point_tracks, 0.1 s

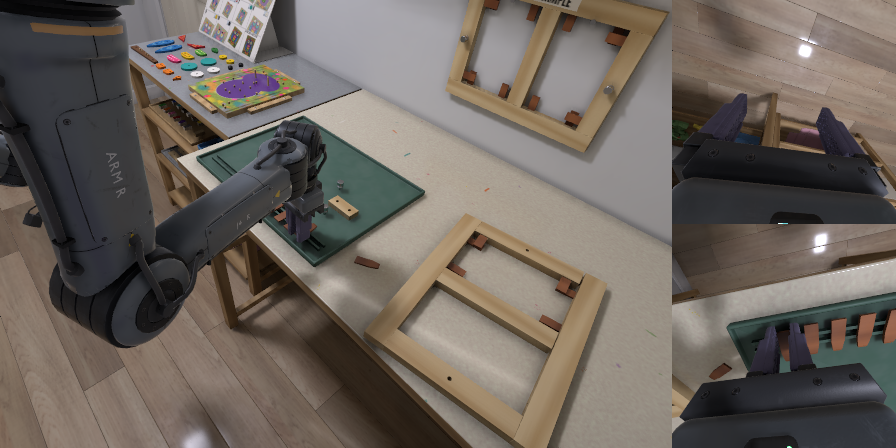R -76 15 789, -6 72 69, -67 -54 50, 18. L -577 37 923, -6 72 69, -75 -49 44, 94. Base. Camera 1395, 6 -72 -69
0: (297.4, 184.3, 0.706)
1: (303.7, 235.3, 0.779)
2: (292.2, 225.2, 0.798)
10: (74.5, 200.5, 0.839)
11: (84.3, 226.5, 0.948)
12: (106.6, 250.7, 0.897)
base: (0.000, 0.000, 0.000)

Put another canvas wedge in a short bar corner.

0: (303.6, 181.5, 0.686)
1: (308.8, 234.3, 0.760)
2: (298.0, 223.9, 0.779)
